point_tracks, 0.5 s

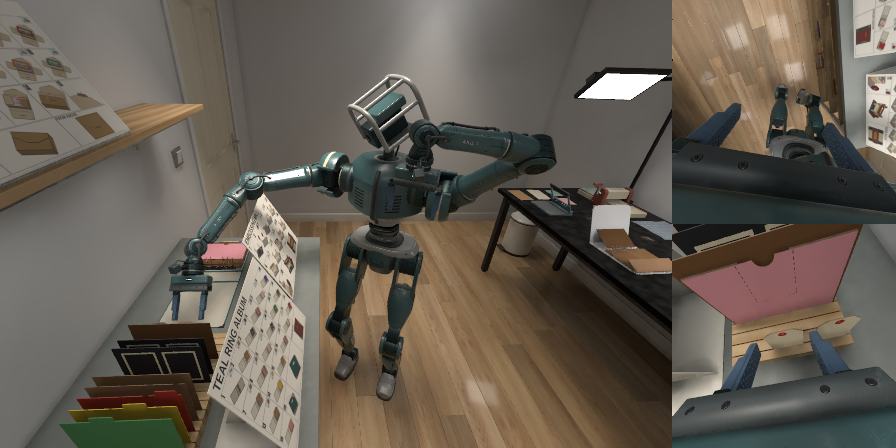R -446 278 911, 2 96 -28, -100 1 -5, 66. L 210 -39 840, -2 87 50, -90 -24 38, 110. Base. Camera 1649, 2 -87 -50
0: (191.7, 275.0, 0.944)
1: (201.9, 314.8, 0.913)
2: (172.5, 315.4, 0.908)
10: (417.0, 167.7, 0.781)
11: (387.8, 204.1, 0.865)
12: (434.1, 214.2, 0.816)
base: (0.000, 0.000, 0.000)

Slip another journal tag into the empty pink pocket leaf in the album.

0: (191.2, 280.1, 0.940)
1: (201.4, 320.3, 0.909)
2: (171.9, 320.9, 0.904)
10: (417.0, 167.7, 0.781)
11: (387.9, 204.1, 0.865)
12: (434.1, 214.3, 0.816)
